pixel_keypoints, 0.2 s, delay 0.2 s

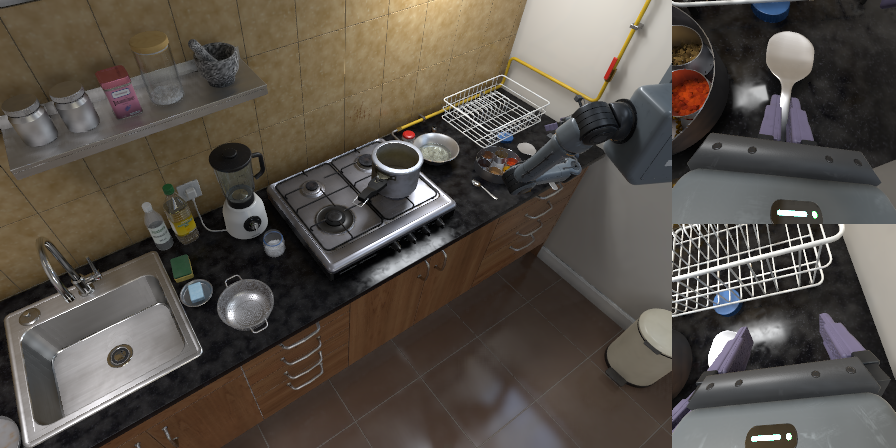R 1019 -463 2006, -37 -2 93, 85 -40 33, 94. L 911 -293 1959, -12 -8 99, 98 -14 11, 13. Base. Camera 2197, -1 -65 -76

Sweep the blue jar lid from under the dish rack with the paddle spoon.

R740342500 L715397510696400508693403507
